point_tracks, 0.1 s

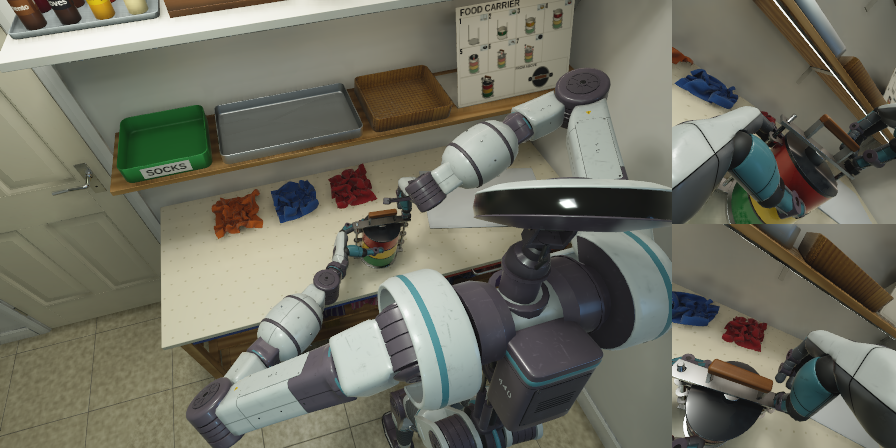R 222 -49 1259, 3 58 81, 2 -81 58, 17, tips 21 39 153, 34 76 155, 9 76 154. L 115 45 1314, 87 -22 45, 45 72 -52, 103, tips 22 1 154, 29 -123 155, 5 -121 155. Base. Camera 2036, -2 -58 -81
0: (407.9, 183.6, 1.161)
1: (403.9, 212.6, 1.248)
2: (403.0, 203.5, 1.270)
3: (0.021, 0.039, 0.153)
4: (0.034, 0.076, 0.155)
5: (0.009, 0.076, 0.154)
10: (338.3, 244.8, 1.260)
11: (378.1, 250.0, 1.282)
12: (360.0, 223.1, 1.346)
13: (0.022, 0.001, 0.154)
14: (0.029, -0.123, 0.155)
15: (0.005, -0.121, 0.155)
base: (0.000, 0.000, 0.000)

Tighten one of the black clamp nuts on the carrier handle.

0: (408.8, 184.2, 1.161)
1: (406.7, 216.3, 1.240)
2: (401.9, 201.5, 1.276)
3: (0.020, 0.023, 0.153)
4: (0.034, 0.087, 0.155)
5: (0.009, 0.088, 0.154)
10: (339.1, 244.5, 1.261)
11: (377.7, 247.7, 1.287)
12: (361.6, 224.2, 1.344)
13: (0.025, -0.012, 0.156)
14: (0.029, -0.119, 0.157)
15: (0.005, -0.120, 0.155)
